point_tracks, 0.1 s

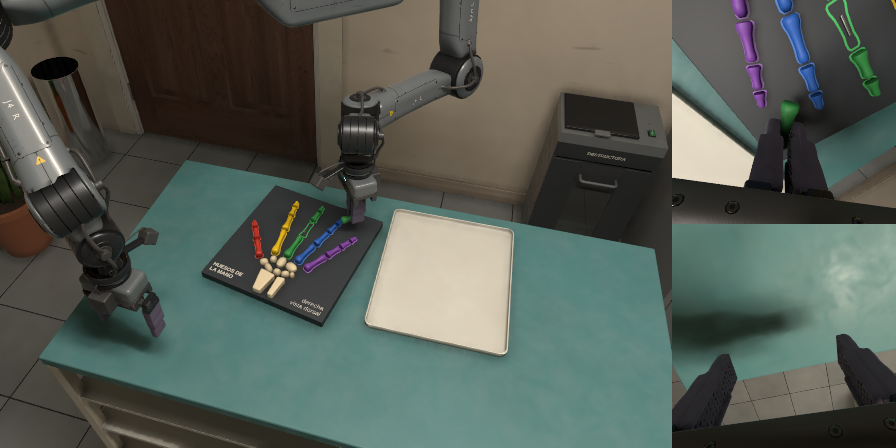R -357 166 953, 0 70 71, 95 23 -22, 94. L 42 -21 1167, 0 69 72, -35 -67 65, 10. Base. Camera 892, 0 -70 -72
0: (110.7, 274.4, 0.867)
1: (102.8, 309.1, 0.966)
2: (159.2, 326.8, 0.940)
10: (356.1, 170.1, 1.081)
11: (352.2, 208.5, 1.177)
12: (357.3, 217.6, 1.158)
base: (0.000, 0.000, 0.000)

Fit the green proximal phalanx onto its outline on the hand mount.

0: (110.5, 274.3, 0.867)
1: (102.6, 309.1, 0.965)
2: (159.1, 326.7, 0.940)
10: (332.8, 168.1, 1.085)
11: (330.1, 208.4, 1.177)
12: (336.1, 213.5, 1.166)
